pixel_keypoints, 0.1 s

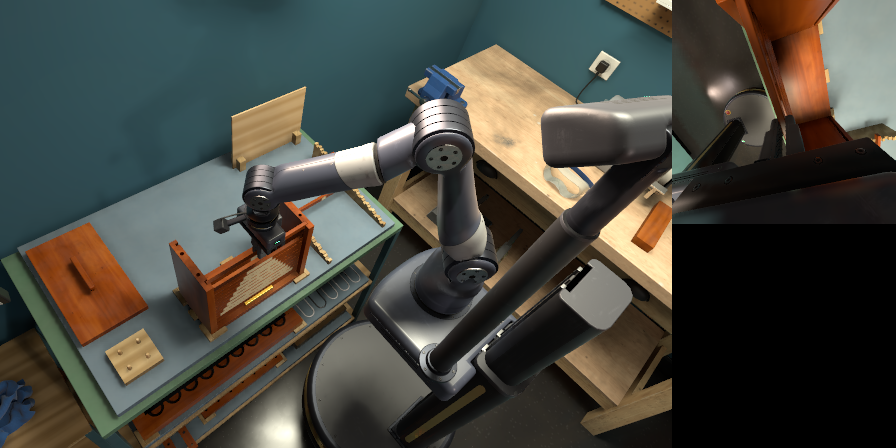R -174 61 1031, -16 58 80, -66 -67 35, 8. Base. Camera 1146, 17 -58 -79

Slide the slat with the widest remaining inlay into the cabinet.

R425499514426549514421540511 B500500500
